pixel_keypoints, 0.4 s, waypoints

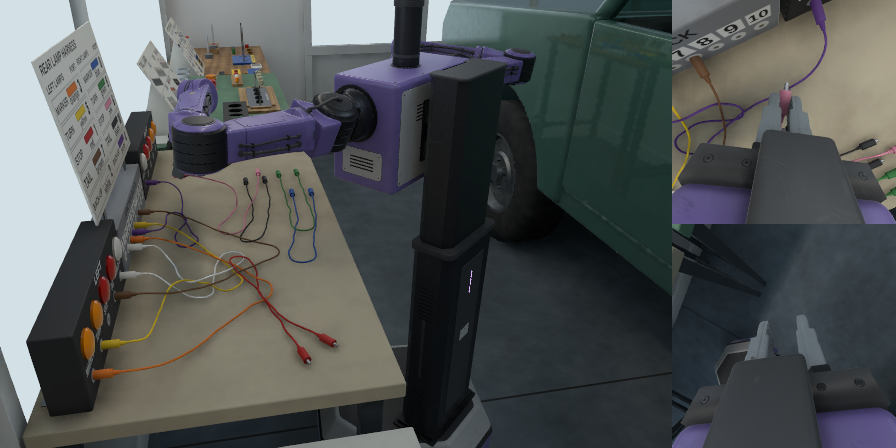R 146 -400 1867, -33 68 65, 64 -35 69, 30. L -385 -131 1396, -34 76 56, 39 -43 82, 12. Base. Camera 626, 0 -89 -46

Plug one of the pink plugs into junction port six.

R557273500 L349393454331456437329460442 B500500500
